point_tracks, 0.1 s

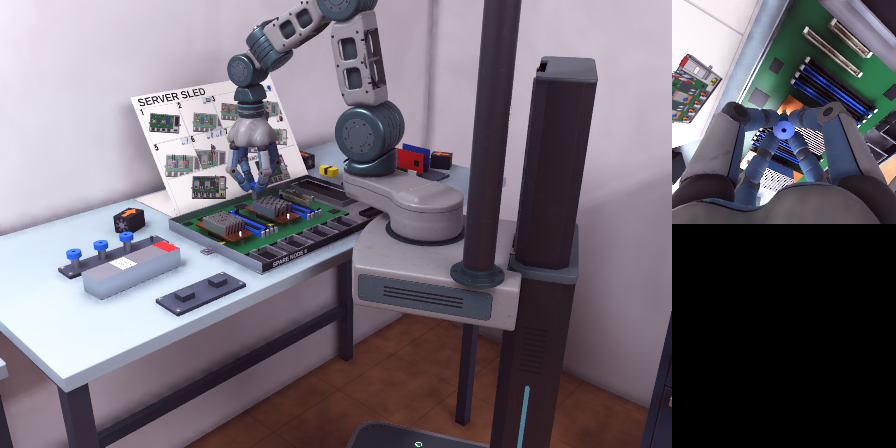R -188 -95 1515, 0 92 39, 56 32 -76, 23, tips 0 -21 157, 21 0 157, 0 20 157, -21 0 157. Base. Camera 584, 0 -92 -39
0: (251.1, 131.5, 1.468)
1: (249.6, 179.5, 1.531)
2: (258.2, 184.5, 1.498)
3: (0.000, -0.021, 0.157)
4: (0.021, 0.000, 0.157)
5: (0.000, 0.020, 0.157)
6: (-0.021, 0.000, 0.157)
base: (0.000, 0.000, 0.000)

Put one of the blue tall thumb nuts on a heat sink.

0: (251.5, 133.0, 1.470)
1: (251.5, 181.6, 1.528)
2: (257.3, 184.9, 1.507)
3: (0.000, -0.013, 0.153)
4: (0.007, 0.000, 0.150)
5: (0.000, 0.006, 0.150)
6: (-0.008, 0.000, 0.151)
